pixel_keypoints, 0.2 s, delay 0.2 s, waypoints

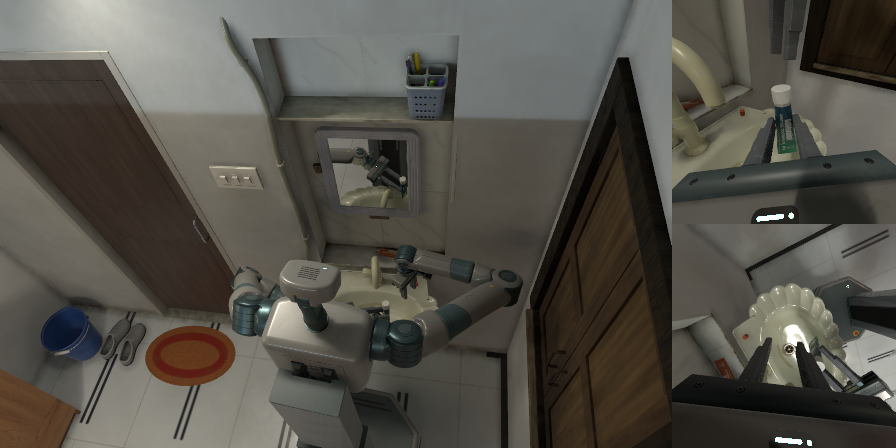R 284 261 1985, 14 57 81, -66 66 -35, 44. L 195 361 2052, 95 -8 30, 29 60 -75, 33. Base. Camera 2827, -14 -58 -80

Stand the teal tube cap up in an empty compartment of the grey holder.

R558596485564609486554628485 L524633504554637501552624494 B500500500
